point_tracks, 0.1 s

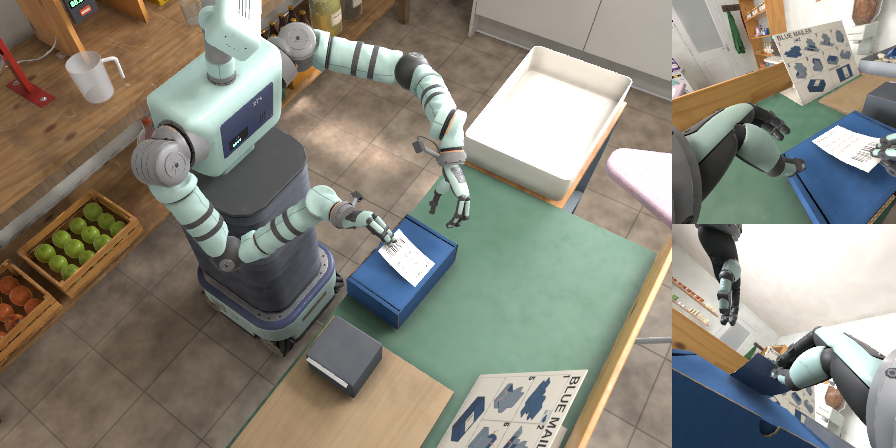R 122 38 1255, 74 67 -1, 19 -23 -96, 0, tips 13 34 103, 18 41 105, 4 43 103. L 235 -17 1244, -36 82 45, -65 -57 51, 40, tips 13 -13 105, 18 -65 105, 3 -65 105. Base. Camera 1175, -6 -57 -82
0: (349.8, 203.8, 1.256)
1: (388.3, 240.7, 1.264)
2: (390.8, 238.9, 1.245)
3: (0.013, 0.034, 0.103)
4: (0.018, 0.041, 0.105)
5: (0.004, 0.043, 0.103)
10: (466.3, 169.0, 1.190)
11: (431.2, 208.1, 1.259)
12: (451.2, 223.2, 1.229)
13: (0.013, -0.013, 0.105)
14: (0.018, -0.065, 0.105)
15: (0.003, -0.065, 0.105)
base: (0.000, 0.000, 0.000)

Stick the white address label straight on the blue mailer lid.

0: (347.9, 206.7, 1.271)
1: (386.0, 243.2, 1.279)
2: (388.4, 241.5, 1.260)
3: (0.019, 0.049, 0.096)
4: (0.016, 0.028, 0.099)
5: (0.004, 0.039, 0.101)
10: (455.0, 176.7, 1.191)
11: (423.2, 217.4, 1.260)
12: (443.4, 231.4, 1.227)
13: (0.013, -0.014, 0.105)
14: (0.018, -0.066, 0.105)
15: (0.004, -0.065, 0.105)
